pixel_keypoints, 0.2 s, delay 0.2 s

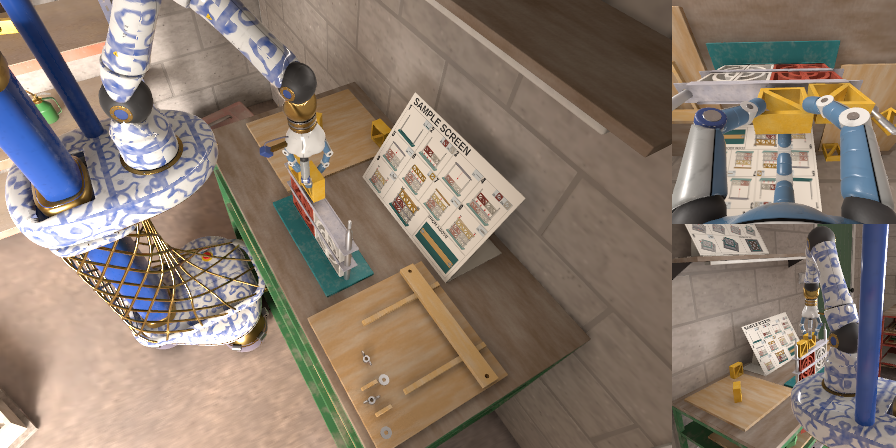R -62 -122 1004, 4 56 82, 4 -83 56, 45, tips 0 -32 147, 29 16 147, -23 14 148. Base. Camera 992, 0 -58 -81

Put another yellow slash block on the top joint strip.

R466371516470436520472412511t500503499i493502499m516491493 B500500500
